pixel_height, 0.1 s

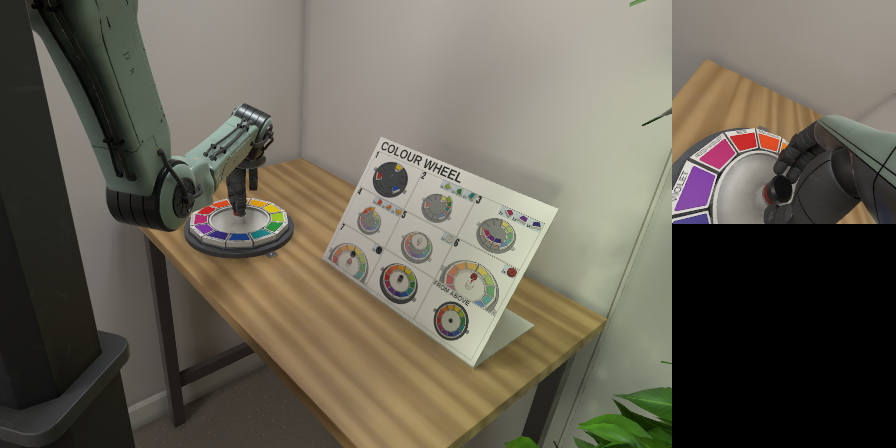R -203 543 1093, 0 100 0, -26 0 96, 37, tips 19 28 148, 31 84 150, 8 84 150, -13 48 80. Base. Camera 615, 2 47 88, 100 -5 0

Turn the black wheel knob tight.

R238203071500503500490t500506501i499494500m500493500r500500500 B500500500
